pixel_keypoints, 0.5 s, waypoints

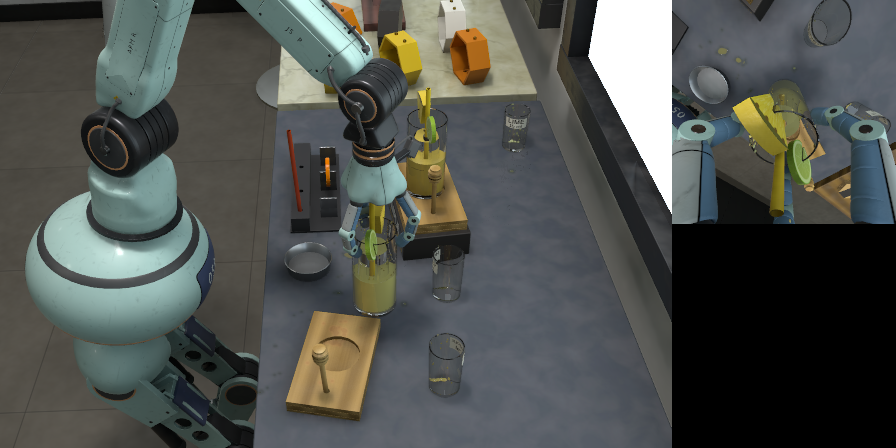R 58 18 1281, 3 77 64, 31 60 -74, 64, tips 0 -40 146, 35 20 146, -35 20 146. Base. Camera 997, -4 -77 -63

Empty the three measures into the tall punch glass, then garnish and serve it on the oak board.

R531429488523504485539545493t500511497i485492496m515491495 B500500500
